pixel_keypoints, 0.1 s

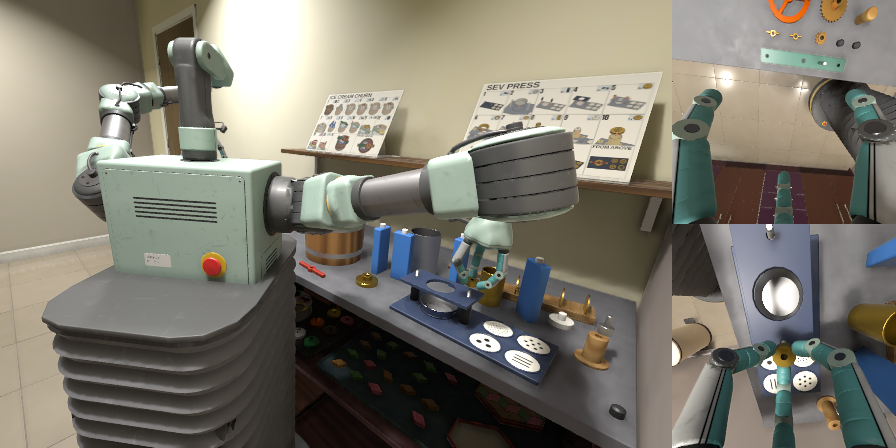R 297 119 665, -13 92 38, 99 7 15, 22, tips 0 -18 146, 16 9 146, -17 10 146. L -489 -237 1141, -4 96 28, 99 7 -10, 142, tips 0 82 147, 71 -41 147, -71 -41 147. Base. Camera 1213, 4 -96 -28

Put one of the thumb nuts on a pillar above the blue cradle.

R651511507627584508638586505t500511495i486491493m514491493 L366354500 B500500500
